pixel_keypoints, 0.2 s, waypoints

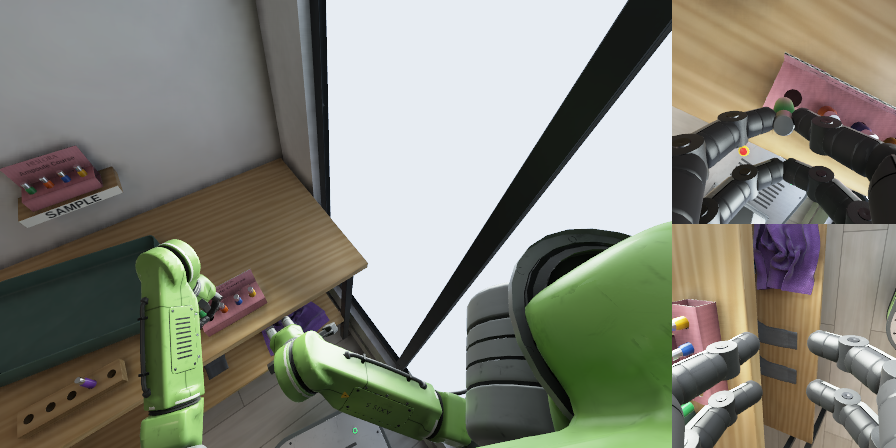R -108 270 672, -26 25 93, 51 86 -9, 30, tips 19 -23 146, 18 23 147, -18 23 146, -18 -23 147. L -316 208 709, -15 54 83, 53 -67 53, 7, tips 18 11 146, 18 -12 146, -18 -6 144, -18 5 144. Base. Camera 811, 0 -61 -79

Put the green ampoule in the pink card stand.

R458690500445661500458695499t500500500i500500500m500500500r500500500 L357599510372620506367630512t500484492i500523489m500516492r500485492 B500500500
